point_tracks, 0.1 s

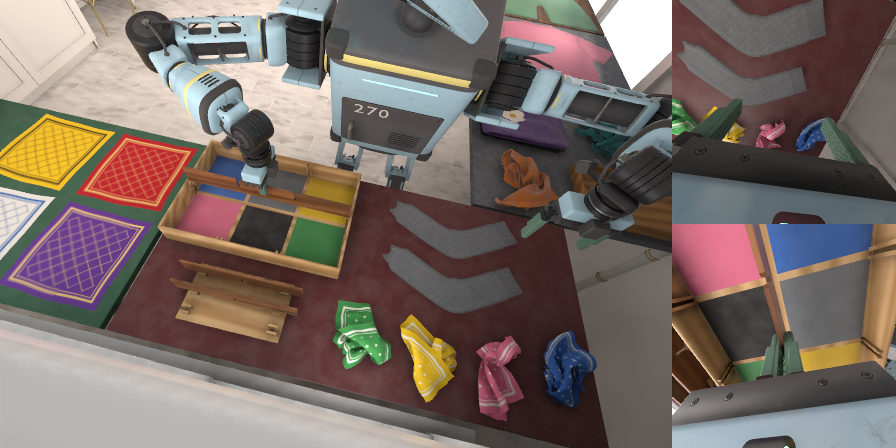R -200 -97 840, -8 51 85, 21 -83 52, 4. L 471 29 651, -8 50 86, 98 21 -4, 110. Base. Camera 793, 9 -51 -86
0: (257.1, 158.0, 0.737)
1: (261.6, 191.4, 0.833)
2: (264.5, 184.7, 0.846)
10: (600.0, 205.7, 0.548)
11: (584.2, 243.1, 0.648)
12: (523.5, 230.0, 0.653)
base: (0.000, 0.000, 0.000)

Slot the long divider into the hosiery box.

0: (257.4, 159.6, 0.742)
1: (262.1, 192.1, 0.840)
2: (264.5, 186.6, 0.850)
